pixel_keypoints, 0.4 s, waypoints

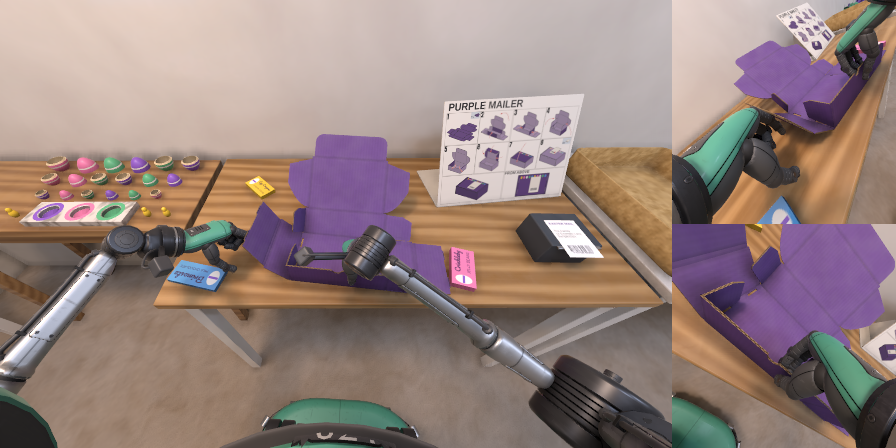R 35 122 567, 1 76 65, -2 -65 76, 0, tips 15 37 124, 21 50 124, 4 48 124, -13 46 121, -28 49 109. L -221 76 582, 36 59 72, -60 74 -31, 37, tips 15 -12 124, 16 -84 126, 6 -43 75, -10 -40 66, -22 -39 59. Base. Head 3 43. Camera 550, 0 -66 -75

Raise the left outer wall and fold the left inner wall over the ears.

R516522501514582500514572500t501531485i498482490m501492495r501498498 L399510385428555439438525435t500500500i499501499m500500500r500500500l500499500 B500500500
